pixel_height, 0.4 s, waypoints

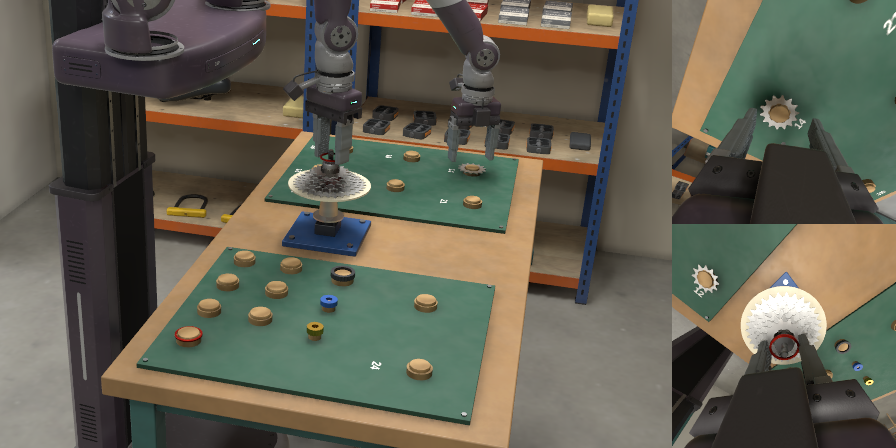R 19 634 1662, 1 100 0, 72 -1 -69, 41. L 324 747 1985, 0 100 0, -98 0 -22, 75. Base. Camera 793, 2 42 91, 100 -4 0

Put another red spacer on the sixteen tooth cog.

R331152159501500500489 L473154040500500499500 B500500500
